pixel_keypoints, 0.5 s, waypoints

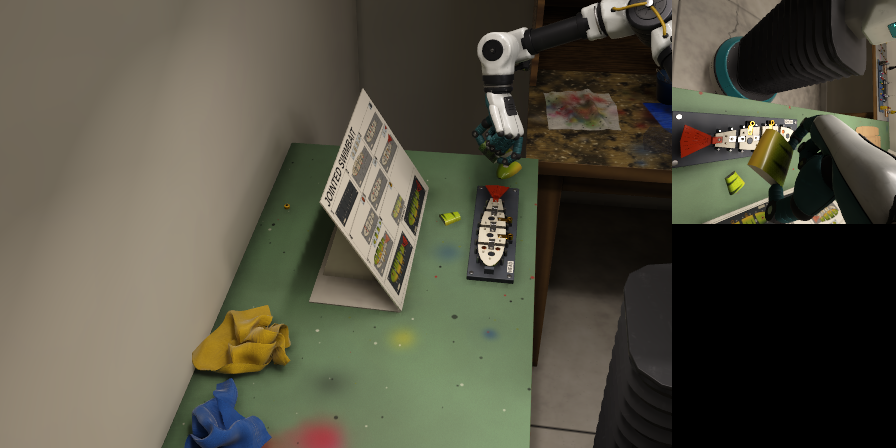R 328 -150 1833, -40 71 58, 59 68 -43, 29, tips 17 17 111, 16 76 111, 6 46 62, -10 43 56, -22 42 51. Base. Camera 1226, -5 -78 -63

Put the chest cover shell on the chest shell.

R671406496643461500646476498t500509498i501491498m500500500r500500500l501499501 B500500500
